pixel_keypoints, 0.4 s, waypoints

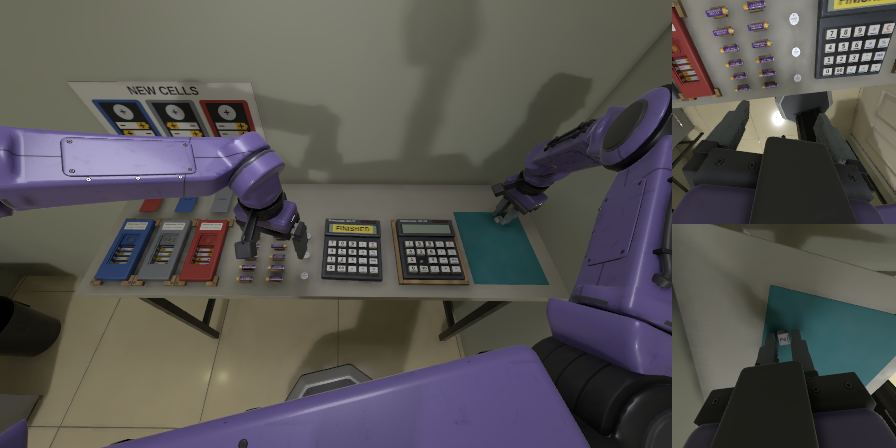R 482 -24 772, 0 57 82, 38 76 -52, 23. L -117 39 538, 0 56 83, 95 26 -18, 94. Base. Camera 649, 0 -56 -83

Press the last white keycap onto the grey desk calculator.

R688446505658479504669496504 L429472501469538501416517500 B500500500
